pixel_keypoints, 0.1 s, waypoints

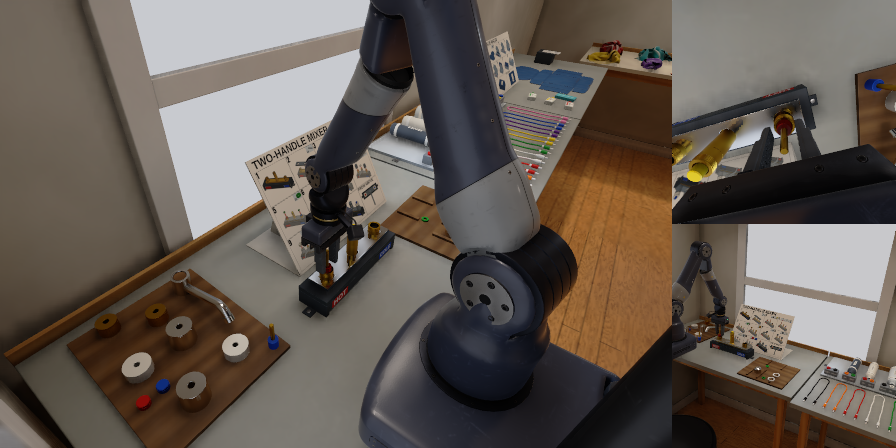R -19 82 791, -3 79 61, -59 48 -65, 33. Base. Camera 655, 3 -79 -61

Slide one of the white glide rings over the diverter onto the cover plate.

R492467471498528474484548473 B500500500
